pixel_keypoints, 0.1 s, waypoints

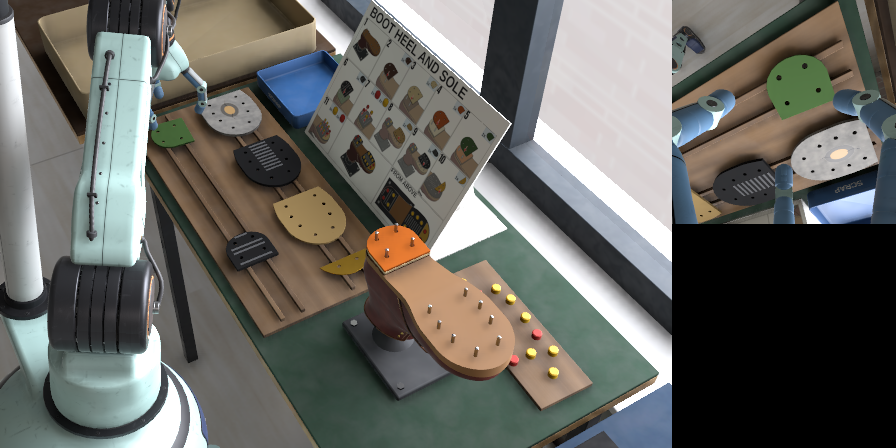R -319 -224 1673, 0 70 72, 48 -63 61, 92, tips 0 -54 147, 46 27 147, -47 27 146. Base. Camera 1947, 1 -70 -72

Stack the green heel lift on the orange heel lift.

R323254512314356511349306513t500500500i500500500m500500500 B500500500
